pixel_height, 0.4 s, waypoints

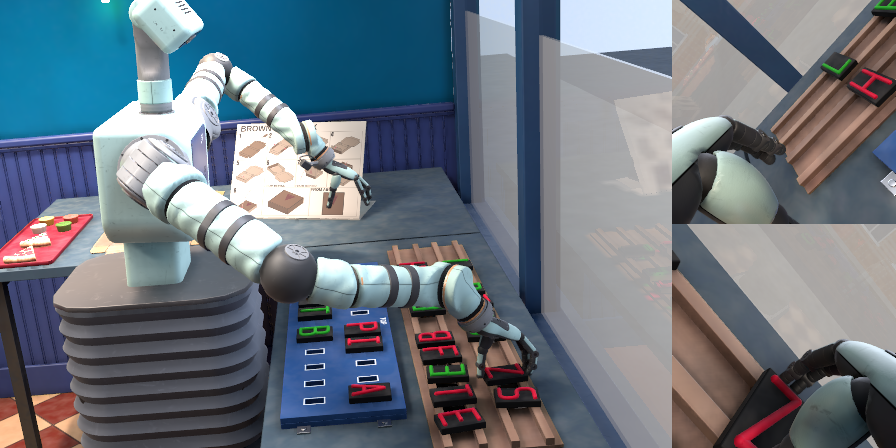R 242 713 1327, 0 100 0, 99 0 11, 70, tips 13 -4 104, 18 79 105, 3 80 105. L -16 585 2025, 1 100 0, -100 1 -2, 81, tips 13 9 104, 18 -87 105, 3 -89 105. Base. Camera 743, -2 30 95, 100 8 0

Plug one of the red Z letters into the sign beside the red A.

R504365037500500500483t502545495i499473499m500487499 L347202158t500500500i500499500m500499500 B500500500
